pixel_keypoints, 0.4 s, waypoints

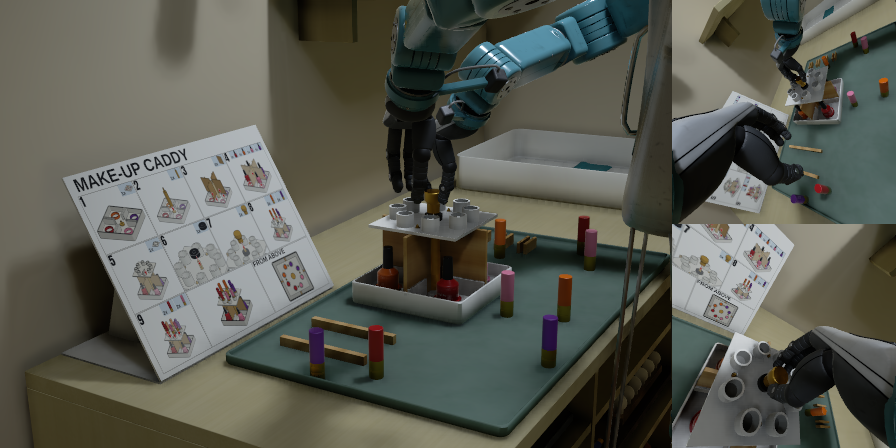R 152 -48 1504, 2 96 28, -57 -22 79, 22, tips 14 26 124, 24 63 126, 6 62 125. L 95 -48 1218, 2 96 28, 21 27 -94, 42, tips 15 -18 124, 23 -75 126, 6 -75 125. Base. Camera 562, -2 -96 -28

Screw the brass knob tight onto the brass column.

R596340498594456501597450496t505515496i499490497m500493497 L573301500580451498566433502t500500500m500500500 B500500500
